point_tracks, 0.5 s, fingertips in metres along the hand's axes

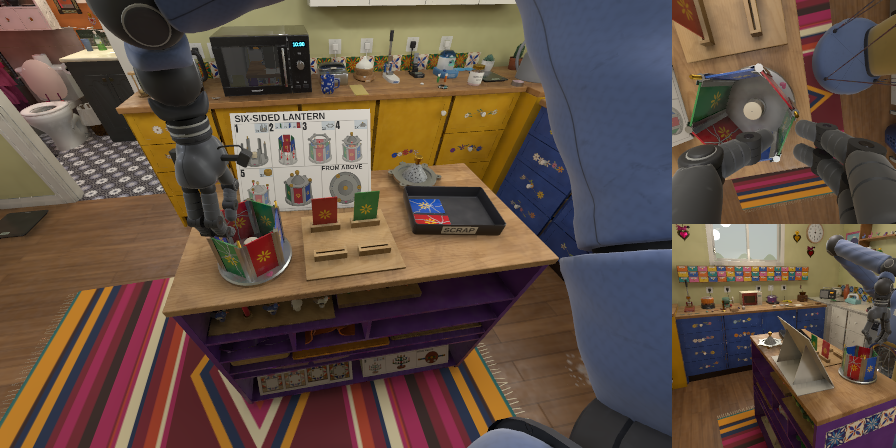R -225 -7 534, 0 74 67, -8 67 -74, 24, tips 0 -24 177, 15 22 178, -15 22 178. Camera 554, 0 -73 -68
0: (204.7, 167.6, 0.453)
1: (228.7, 212.5, 0.550)
2: (220.3, 226.7, 0.518)
3 thumb: (0.000, -0.024, 0.177)
4 index: (0.015, 0.022, 0.178)
5 middle: (-0.015, 0.022, 0.178)

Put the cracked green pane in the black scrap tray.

0: (196.7, 181.3, 0.467)
1: (224.6, 222.8, 0.564)
2: (210.3, 236.2, 0.534)
